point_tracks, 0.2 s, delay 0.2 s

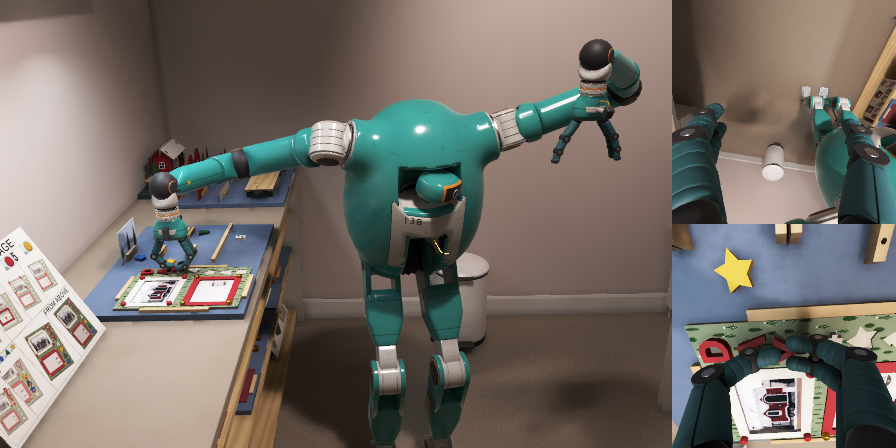R -432 121 1719, 5 94 35, 100 -4 -5, 4, tips 0 -11 131, 12 10 131, -12 9 132. L 601 -165 1531, 3 93 35, -99 8 -11, 126, tips 0 75 145, 12 -74 147, -12 -74 147. Base. Camera 745, -3 -93 -35
0: (168.7, 226.4, 1.677)
1: (170.7, 268.0, 1.719)
2: (179.4, 267.7, 1.718)
3: (0.000, -0.011, 0.131)
4: (0.012, 0.010, 0.131)
5: (-0.012, 0.009, 0.132)
10: (590.0, 104.5, 1.489)
11: (555.8, 156.5, 1.523)
12: (613.2, 152.4, 1.540)
13: (0.000, 0.075, 0.145)
14: (0.012, -0.074, 0.147)
15: (-0.012, -0.074, 0.147)
base: (0.000, 0.000, 0.000)

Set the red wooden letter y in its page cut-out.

0: (169.0, 229.2, 1.680)
1: (171.8, 270.7, 1.722)
2: (179.1, 270.5, 1.721)
3: (0.000, -0.003, 0.125)
4: (0.012, 0.003, 0.127)
5: (-0.012, 0.001, 0.127)
